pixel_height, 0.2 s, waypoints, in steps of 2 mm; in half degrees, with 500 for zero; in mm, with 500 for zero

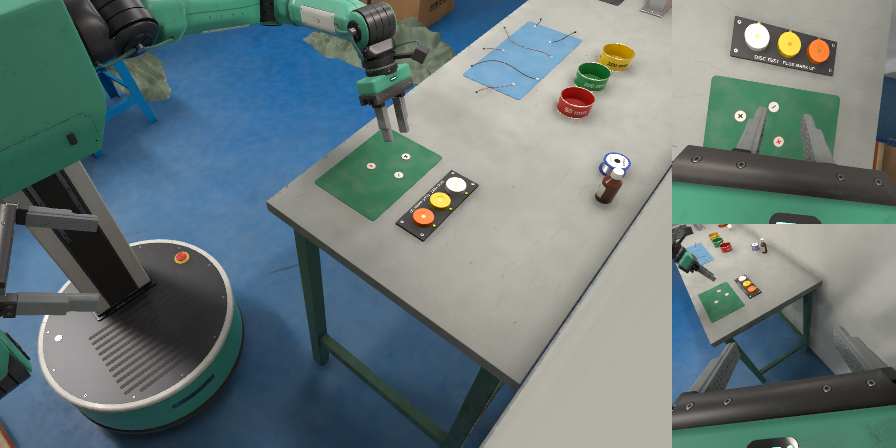R -299 454 324, 83 49 26, 32 -4 -95, 110. L 103 664 782, 24 88 -41, -69 -14 -71, 40. Camera 1579, -2 78 63, 100 3 0

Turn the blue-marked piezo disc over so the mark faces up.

R085259562500500500500 L400149435513488502500
